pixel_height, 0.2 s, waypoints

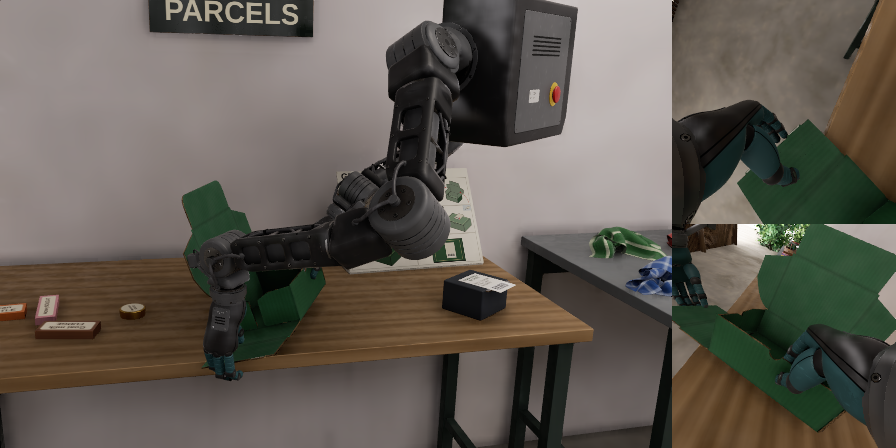R -47 492 1436, -2 97 -24, -100 -2 -1, 0, tips 16 41 123, 20 54 126, 5 51 125, -13 47 121. L -183 561 1154, 22 77 61, 27 -64 72, 52, tips 15 -13 124, 21 -80 126, 4 -81 125, -12 -81 122. Base. Camera 597, 1 25 97, 100 -3 0

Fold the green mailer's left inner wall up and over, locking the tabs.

R309273105500500500500t498533481i499474487m500491495r501496498 L237348037500500500501t500500500i500500500m500500500r500500500 B500500500
